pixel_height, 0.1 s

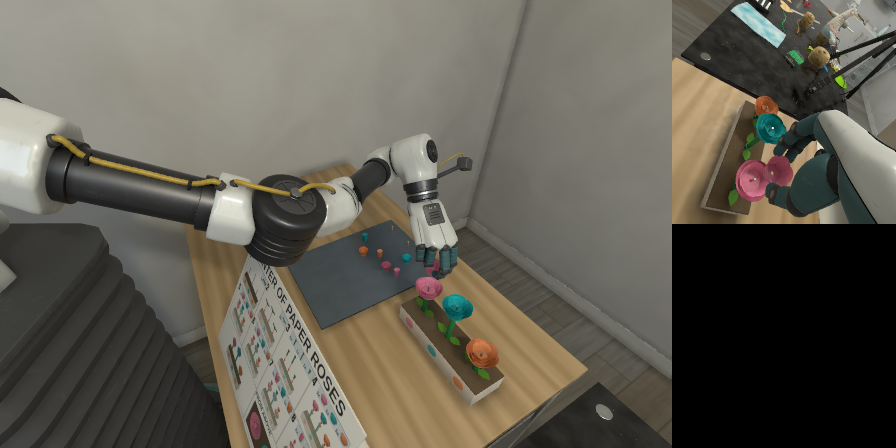R 179 487 456, 0 100 0, 26 0 -97, 30, tips 15 24 125, 24 69 125, 6 70 125, -10 40 65, -21 39 59. Base. Camera 697, -3 63 77, 100 5 0

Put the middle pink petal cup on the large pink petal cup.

R433262207500500500497t500501500i500499500m500499499l500500500
